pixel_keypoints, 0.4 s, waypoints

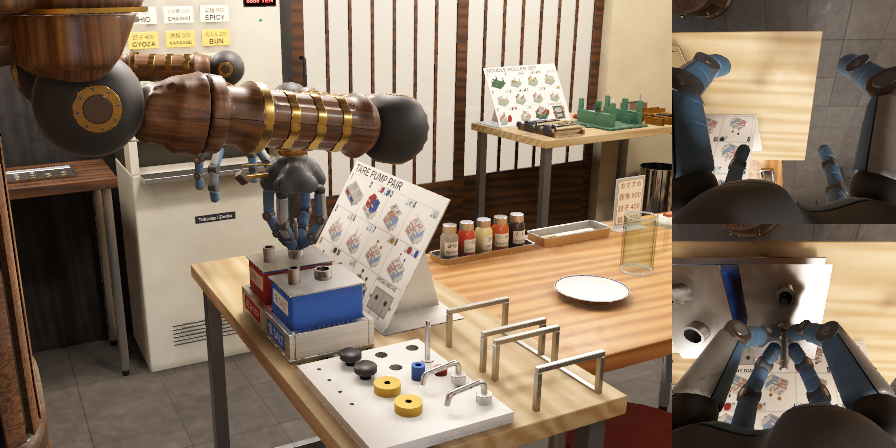R -84 31 1597, 2 96 28, 35 -27 90, 19, tips 0 -19 179, 19 0 179, 0 20 179, -19 0 178. L -246 -94 1872, 3 96 28, -93 -7 35, 176, tips 0 98 179, 97 0 179, 0 -98 179, -98 0 179. Base. Camera 639, -2 -96 -29

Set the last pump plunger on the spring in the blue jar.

R457426498454515496463506499t500498500i502500501m500501500r498500501 L396369500363438501436445499t500500500i500500500m501499500r500501500 B500500500
